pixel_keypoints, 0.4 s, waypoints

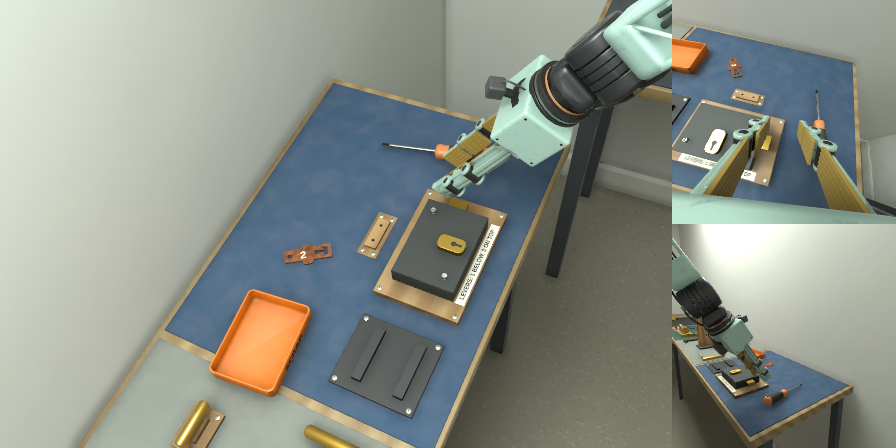R 193 -89 1144, -44 34 83, 35 -79 51, 56. Camera 990, -13 -56 -82

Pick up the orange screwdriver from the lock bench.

R697371547624415523634365523
